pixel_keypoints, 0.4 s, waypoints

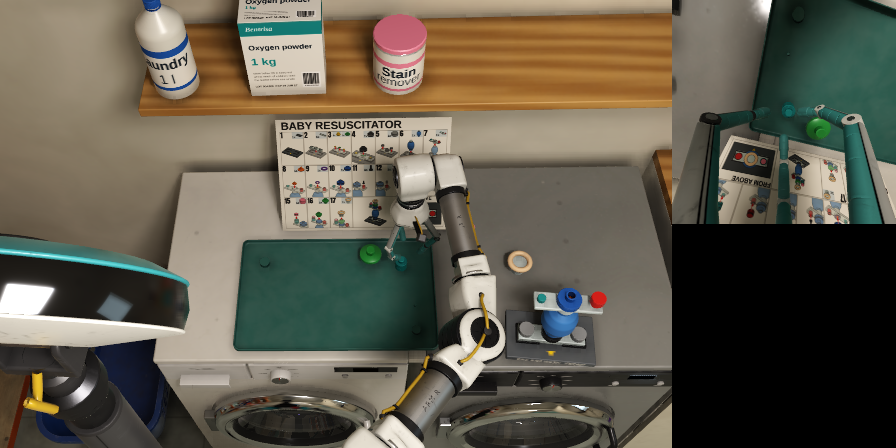R 168 57 1695, 4 54 84, -96 -20 18, 46, tips 0 -30 199, 25 15 200, -26 15 200. Base. Camera 1564, -4 -54 -84

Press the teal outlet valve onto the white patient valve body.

R566504519576548519552540517t500500500i500500500m500500500 B500500500
